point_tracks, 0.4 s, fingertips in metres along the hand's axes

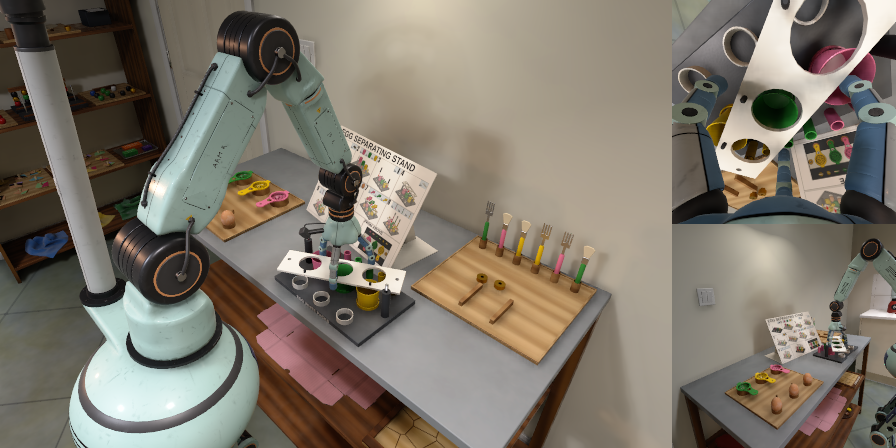R 16 104 1103, 3 83 55, 30 -53 79, 134, tips 0 -75 147, 64 37 148, -65 37 148. Base. Camera 1596, -2 -83 -55
0: (340.6, 224.8, 1.037)
1: (332.2, 283.8, 1.043)
2: (349.9, 246.9, 1.164)
3 thumb: (0.000, -0.075, 0.147)
4 index: (0.064, 0.037, 0.148)
5 middle: (-0.065, 0.037, 0.148)
base: (0.000, 0.000, 0.000)

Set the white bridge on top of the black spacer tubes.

0: (340.6, 226.3, 1.039)
1: (332.3, 284.9, 1.045)
2: (349.8, 248.3, 1.166)
3 thumb: (0.000, -0.072, 0.147)
4 index: (0.062, 0.036, 0.147)
5 middle: (-0.063, 0.036, 0.147)
